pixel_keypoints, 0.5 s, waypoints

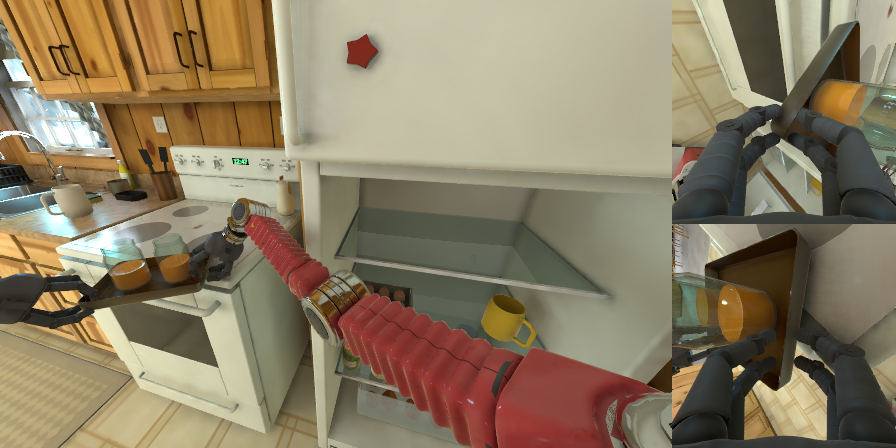R -376 134 640, -68 67 29, 68 43 59, 20, tips 18 -16 147, 18 20 146, -18 20 146, -18 -17 147. L -602 192 540, 31 42 86, 34 -89 31, 10, tips 17 16 145, 18 -10 147, -18 -11 146, -18 13 145. Camera 421, 0 -91 -42

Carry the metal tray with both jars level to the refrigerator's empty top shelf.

R392533506365571514373574499t500510500i500493501m500492501r500509500 L172608493254610493248622499t501470482i498547461m498544464r498462476
